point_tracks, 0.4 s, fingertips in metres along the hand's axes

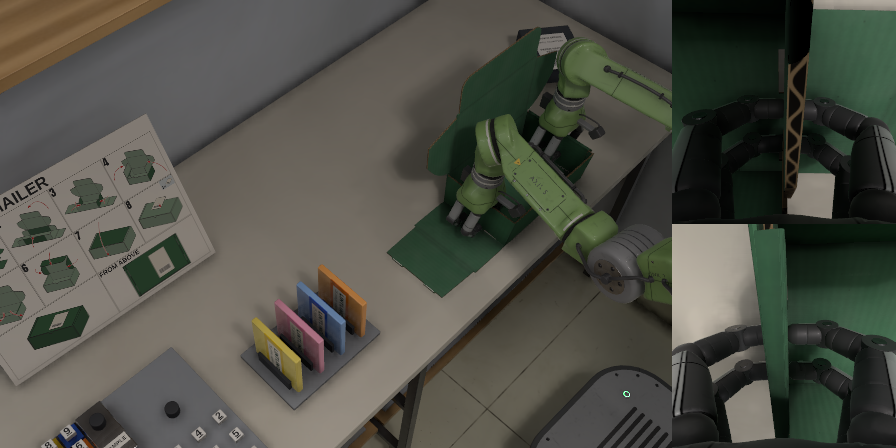R 450 -150 1641, -1 59 81, -72 55 -41, 6, tips 18 -13 126, 18 10 124, -18 10 124, -18 -13 125. L 270 -1 1555, -4 57 82, -73 55 -42, 0, tips 19 7 126, 18 -5 126, -18 -5 128, -18 7 128. Base. Camera 1237, 0 -60 -80
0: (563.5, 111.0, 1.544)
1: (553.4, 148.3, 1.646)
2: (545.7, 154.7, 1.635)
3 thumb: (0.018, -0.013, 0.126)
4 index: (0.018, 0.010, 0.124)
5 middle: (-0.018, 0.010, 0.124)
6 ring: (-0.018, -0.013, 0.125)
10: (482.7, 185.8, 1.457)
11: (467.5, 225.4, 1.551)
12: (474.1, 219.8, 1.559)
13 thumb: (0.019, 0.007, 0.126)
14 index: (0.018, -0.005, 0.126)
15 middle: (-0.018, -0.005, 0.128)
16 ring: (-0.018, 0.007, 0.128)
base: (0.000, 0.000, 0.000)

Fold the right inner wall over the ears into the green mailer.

0: (561.8, 114.1, 1.553)
1: (552.6, 151.4, 1.655)
2: (544.4, 158.3, 1.643)
3 thumb: (0.018, -0.014, 0.126)
4 index: (0.018, 0.011, 0.124)
5 middle: (-0.018, 0.011, 0.124)
10: (482.9, 191.0, 1.465)
11: (467.8, 230.3, 1.559)
12: (474.3, 224.9, 1.567)
13 thumb: (0.018, -0.009, 0.116)
14 index: (0.018, 0.020, 0.108)
15 middle: (-0.018, 0.020, 0.107)
16 ring: (-0.018, -0.019, 0.108)
